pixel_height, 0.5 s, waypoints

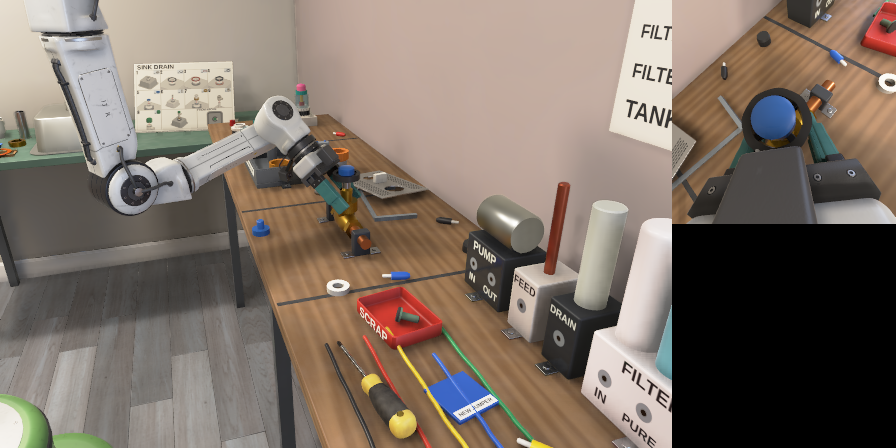R 17 416 1033, 64 71 -28, -40 0 -92, 57. Camera 497, -1 41 91, 100 1 0

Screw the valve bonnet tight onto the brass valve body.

R346200080500402500500
